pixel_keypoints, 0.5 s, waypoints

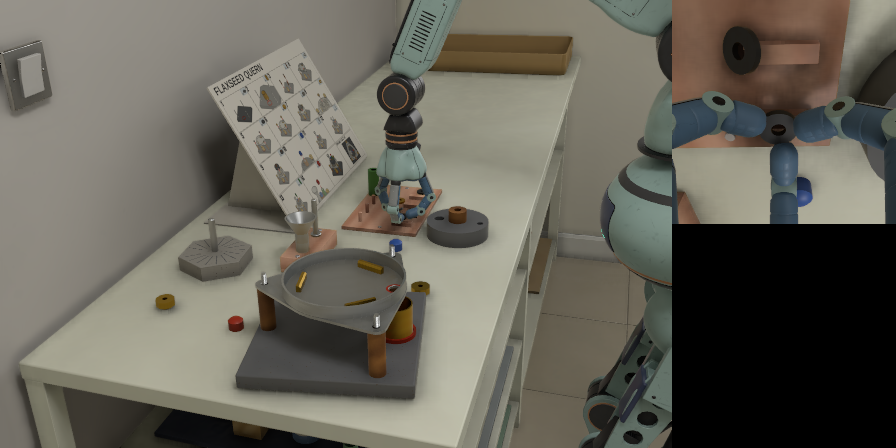R 128 -10 1520, 4 92 39, 63 28 -72, 18, tips 0 -21 132, 13 8 131, -13 7 131. Base. Camera 647, -5 -91 -41

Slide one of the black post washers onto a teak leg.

R564394495560479492568484499t500503499i498499499m502499499 B500500500
